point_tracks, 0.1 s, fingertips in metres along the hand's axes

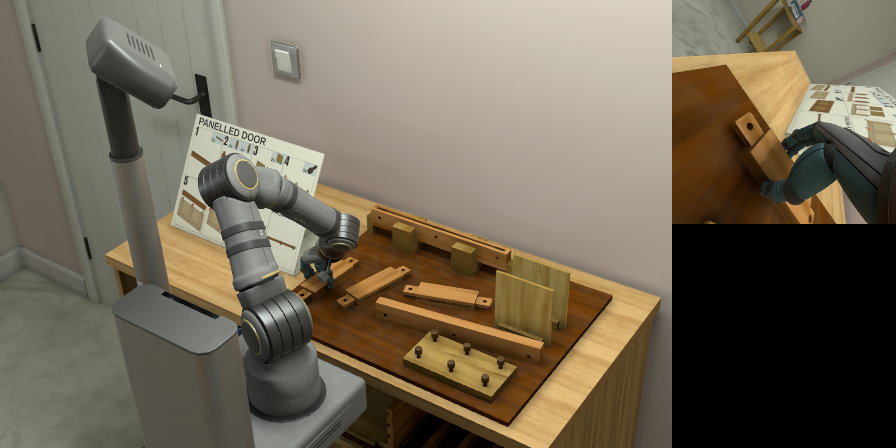R -32 122 2105, 22 70 68, -75 -32 57, 38, tips 13 14 104, 20 64 105, 5 65 105. Base. Camera 1269, -6 -84 -54
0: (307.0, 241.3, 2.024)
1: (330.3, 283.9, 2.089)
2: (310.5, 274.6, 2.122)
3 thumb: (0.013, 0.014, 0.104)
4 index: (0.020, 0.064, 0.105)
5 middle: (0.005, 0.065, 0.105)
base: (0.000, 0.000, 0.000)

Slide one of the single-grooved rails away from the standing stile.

0: (306.3, 243.2, 2.022)
1: (326.9, 284.8, 2.091)
2: (312.1, 278.0, 2.115)
3 thumb: (0.015, 0.040, 0.097)
4 index: (0.019, 0.051, 0.103)
5 middle: (0.005, 0.051, 0.101)
